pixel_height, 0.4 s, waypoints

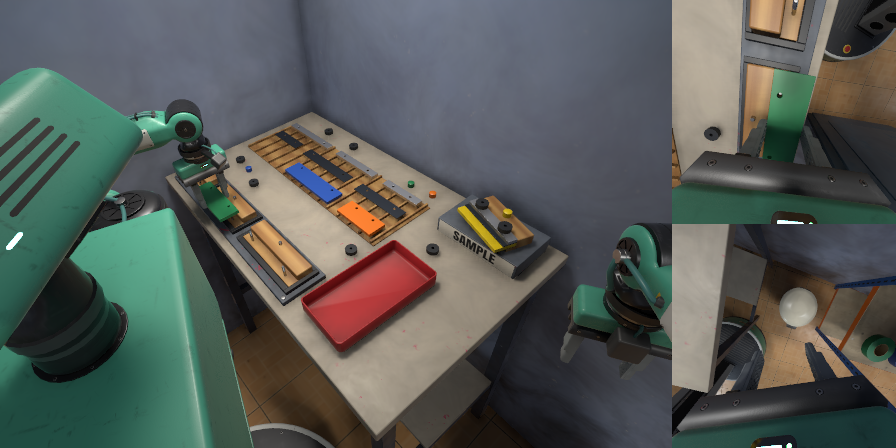R 311 532 261, 0 100 -1, 92 -1 -38, 61. L -353 583 744, 0 100 0, -79 0 -62, 49. Base. Camera 652, -6 68 73, 100 9 0

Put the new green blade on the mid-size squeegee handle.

R595359120 L214199059500500500491 B500500500
